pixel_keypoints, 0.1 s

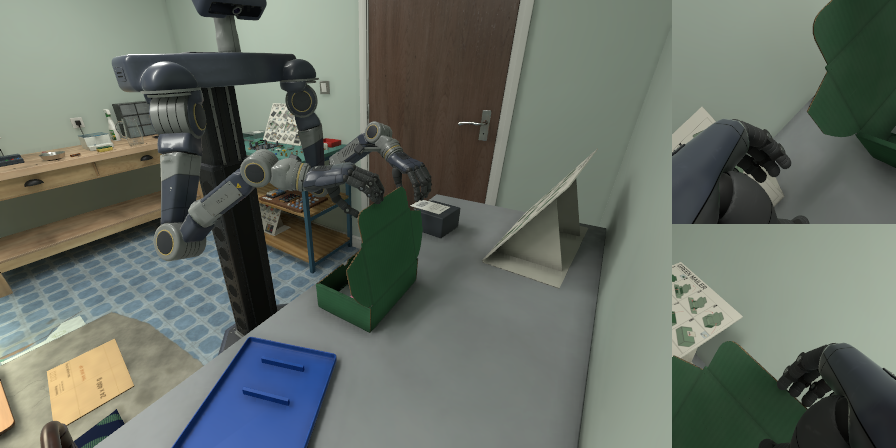R 64 -44 682, 67 70 24, 73 -56 -40, 51, tips 15 16 124, 21 81 126, 4 83 126, -13 79 122, -28 80 110. L 218 -79 917, 22 96 14, -44 -3 90, 47, tips 15 -16 124, 21 -78 125, 4 -78 126, -12 -78 121, -27 -80 109. Base. Camera 1305, -5 -90 -44

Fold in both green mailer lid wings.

R487423531513493528532473538t500500500i500493499m500491499r500500500l500500500 L565398499567459495580458504t500500500i500500500m500500500r500500500l500500500
